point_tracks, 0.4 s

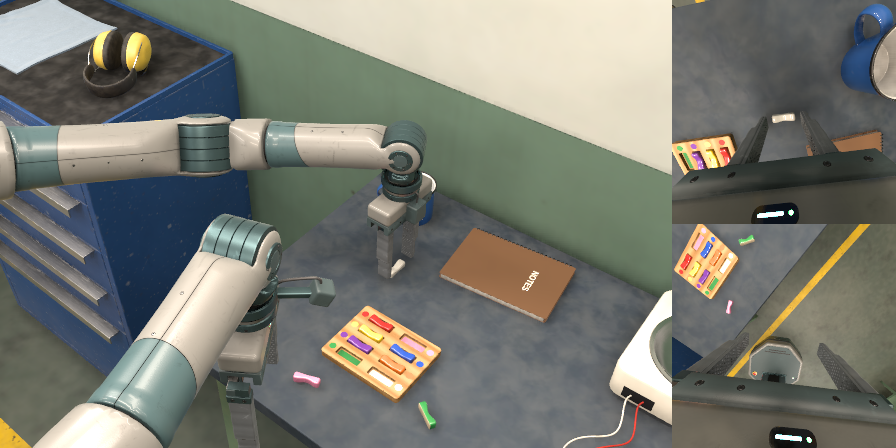R -97 222 977, 1 74 67, -10 67 -74, 128. L 113 67 1433, 1 74 67, 65 -51 57, 61. Camera 1889, -1 -74 -67
0: (250.8, 337.0, 0.897)
1: (268.3, 351.9, 1.032)
2: (247.6, 449.4, 0.922)
10: (398.6, 210.3, 1.353)
11: (408.4, 247.4, 1.456)
12: (382.3, 270.9, 1.410)

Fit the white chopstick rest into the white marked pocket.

0: (250.5, 337.2, 0.896)
1: (268.2, 351.9, 1.031)
2: (247.4, 449.6, 0.922)
10: (398.0, 213.9, 1.359)
11: (407.8, 250.5, 1.462)
12: (381.8, 274.0, 1.416)
